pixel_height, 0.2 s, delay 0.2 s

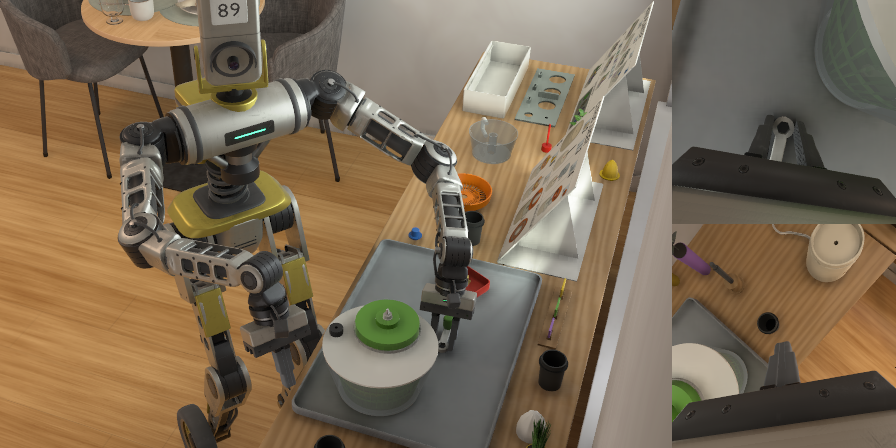R -99 1241 1146, 20 92 -33, -85 0 -53, 0. L 213 1434 1426, -11 93 -34, -96 -1 29, 29. Base. Camera 1461, -1 61 79, 100 1 0

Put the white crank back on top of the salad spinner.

R287378220 L442317100500500500490 B500500500
